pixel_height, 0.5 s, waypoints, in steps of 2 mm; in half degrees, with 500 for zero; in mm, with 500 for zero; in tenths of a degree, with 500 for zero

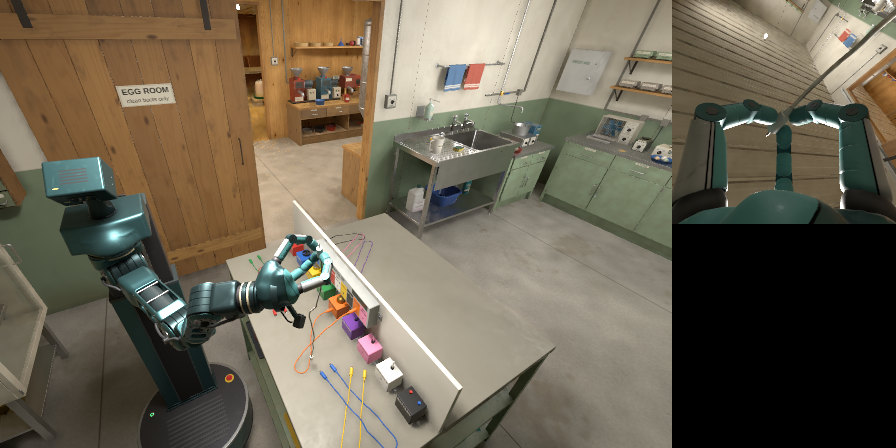R -18 403 501, 70 -23 67, -69 0 72, 15, tips 0 -17 136, 13 8 136, -13 7 136. Base. Camera 1943, 2 56 83, 100 -3 0

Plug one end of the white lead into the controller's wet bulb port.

R320251767500500500485t500503499i499497498m499498500 B500500500
